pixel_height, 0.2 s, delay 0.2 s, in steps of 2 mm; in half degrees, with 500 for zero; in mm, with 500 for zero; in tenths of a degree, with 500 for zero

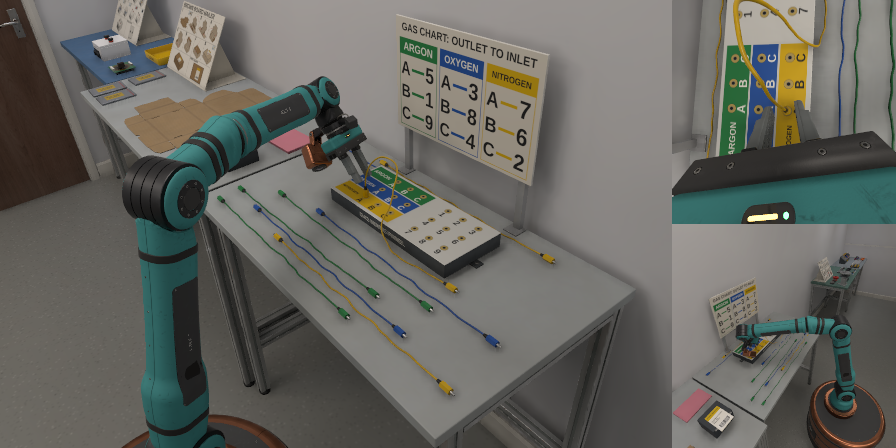R 6 733 1253, 42 83 -36, -65 0 -76, 29. Base. Camera 1717, -5 57 82, 100 8 0

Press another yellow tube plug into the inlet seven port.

R371165516517561511500 B500500500
